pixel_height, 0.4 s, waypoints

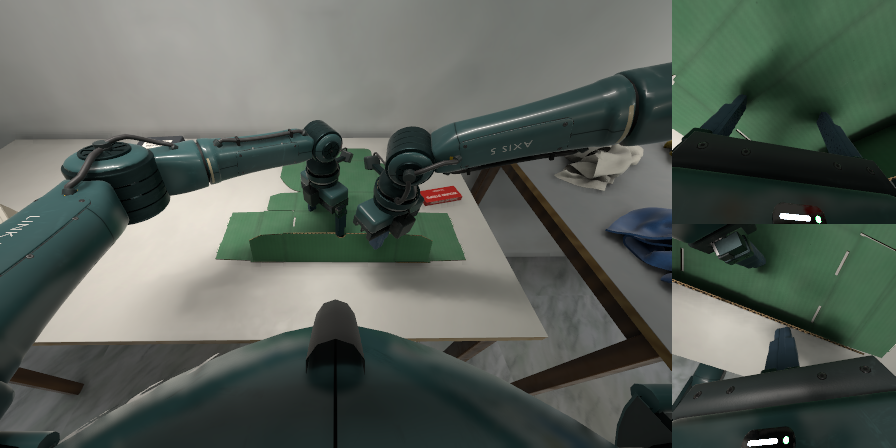R 81 403 309, -9 99 8, 83 3 56, 0. L -26 460 424, 0 100 0, 64 0 -77, 99. Base. Head 0 49. Camera 474, 0 75 66, 100 0 0

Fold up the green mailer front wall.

R394261056504520509500 L324222001499501500501 B500500500
